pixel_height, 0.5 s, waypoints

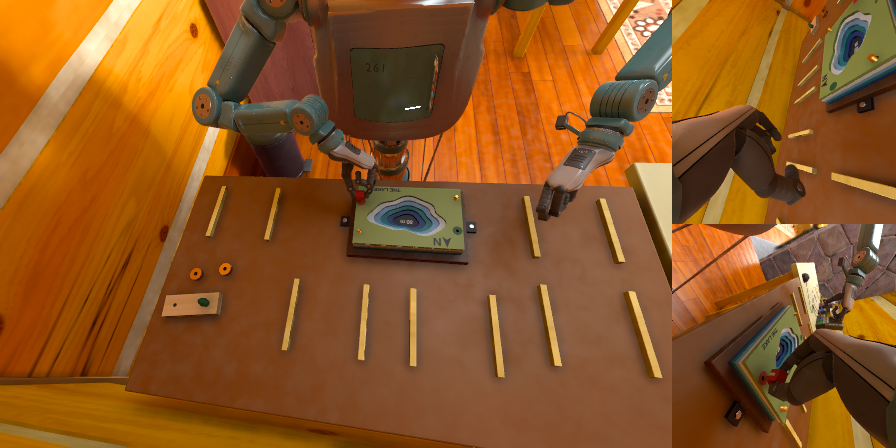R -17 634 406, -4 87 -49, 99 -2 -12, 7, tips 15 32 124, 15 63 125, 7 45 63. L 372 583 291, 6 89 -46, 78 24 57, 28, tips 16 -17 107, 16 -76 107, 6 -43 74. Base. Camera 722, -11 89 45, 99 12 0

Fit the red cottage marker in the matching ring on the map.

R360192085500501503493t501510497i502490497m500500500 L552214139500500500501t499500500i500500500m500500500 B500500500
